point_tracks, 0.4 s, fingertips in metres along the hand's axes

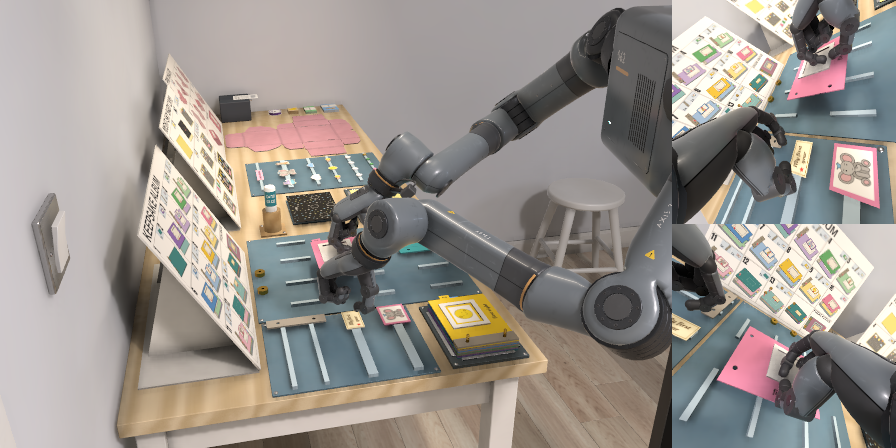R 31 53 1301, 0 91 41, -100 0 0, 0, tips 17 36 108, 25 54 110, 6 45 64, -13 42 57. L 22 146 1135, 4 91 41, 81 21 -55, 12, tips 17 -27 107, 26 -67 109, 6 -44 75, -13 -40 67. Base. Camera 649, -3 -91 -42
0: (350.8, 193.7, 1.252)
1: (355.5, 249.8, 1.301)
2: (345.4, 249.9, 1.301)
3 thumb: (0.017, 0.036, 0.108)
4 index: (0.025, 0.054, 0.110)
5 middle: (0.006, 0.045, 0.064)
6 ring: (-0.013, 0.042, 0.057)
10: (345.1, 245.2, 1.086)
11: (355.3, 309.9, 1.126)
12: (340.2, 304.8, 1.143)
13 thumb: (0.017, -0.027, 0.107)
14 index: (0.026, -0.067, 0.109)
15 middle: (0.006, -0.044, 0.075)
16 ring: (-0.013, -0.040, 0.067)
base: (0.000, 0.000, 0.000)

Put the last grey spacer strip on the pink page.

0: (379.2, 201.3, 1.214)
1: (382.3, 259.0, 1.262)
2: (371.9, 258.9, 1.262)
3 thumb: (0.021, 0.059, 0.093)
4 index: (0.023, 0.032, 0.092)
5 middle: (0.006, 0.045, 0.065)
10: (288.9, 247.8, 1.091)
11: (297.6, 313.3, 1.128)
12: (289.6, 304.9, 1.154)
